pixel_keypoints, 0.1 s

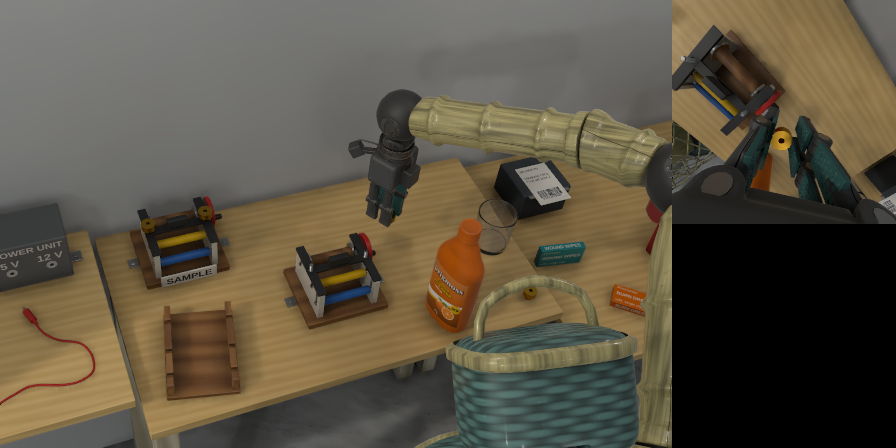R 92 -30 1681, -9 67 74, 60 -56 58, 25. Camera 1356, 8 -68 -73

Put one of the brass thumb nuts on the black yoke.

R541424483527502484540486482
